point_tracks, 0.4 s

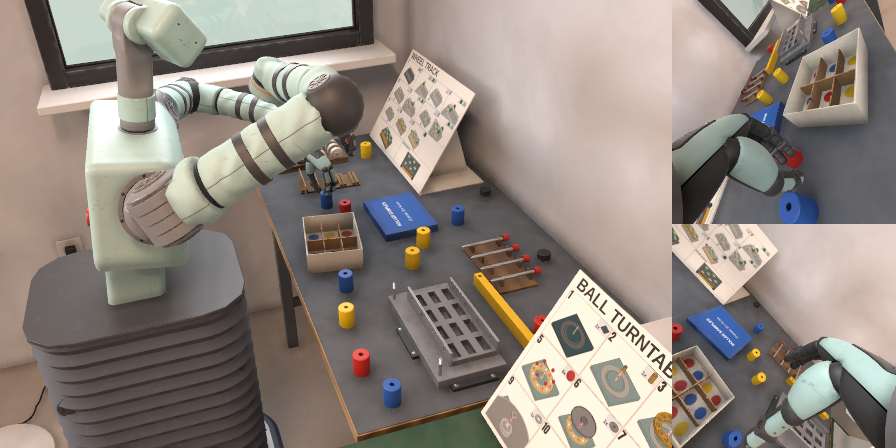R -20 -144 1333, 6 85 52, 96 -20 22, 81, tips 13 -10 103, 18 89 104, 3 90 105. L -37 -87 1653, 7 87 49, -81 -24 54, 18, tips 13 -24 105, 18 -54 105, 4 -55 105. Base. Camera 1648, -6 -85 -53
0: (321.4, 97.5, 1.270)
1: (301.7, 157.2, 1.322)
2: (348.6, 148.8, 1.343)
3: (0.013, -0.010, 0.103)
4: (0.018, 0.089, 0.104)
5: (0.003, 0.090, 0.105)
10: (316.8, 145.2, 1.594)
11: (314.7, 187.2, 1.664)
12: (326.5, 190.4, 1.643)
13: (0.013, -0.024, 0.105)
14: (0.018, -0.054, 0.105)
15: (0.004, -0.055, 0.105)
base: (0.000, 0.000, 0.000)

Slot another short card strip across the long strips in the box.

0: (321.3, 97.4, 1.270)
1: (301.6, 157.2, 1.322)
2: (348.5, 148.7, 1.343)
10: (314.5, 138.3, 1.634)
11: (311.5, 180.2, 1.701)
12: (325.0, 181.5, 1.689)
15: (0.004, -0.054, 0.105)
